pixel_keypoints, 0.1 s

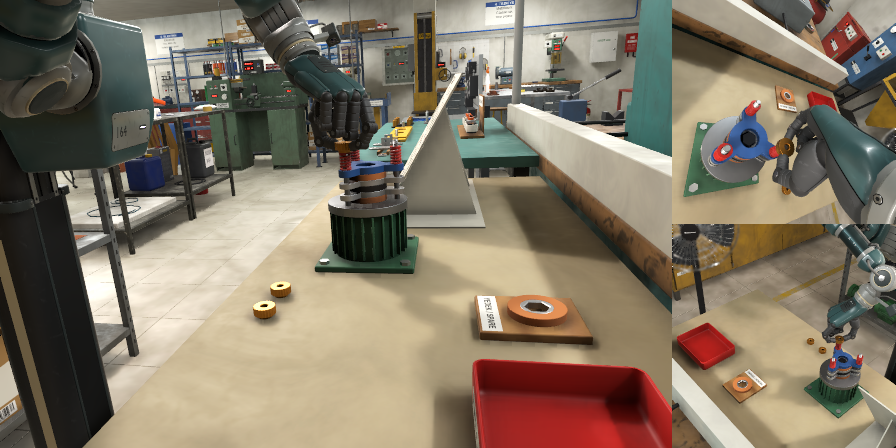R 10 -98 682, 6 96 27, 75 14 -65, 9, tips 16 31 106, 18 65 107, 6 45 63, -10 43 56, -22 42 51. Base. Camera 264, -7 -96 -28

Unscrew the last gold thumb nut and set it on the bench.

R503260498502394491514394507t501515491i504483490m500500500r500499500l500500500 B500500499
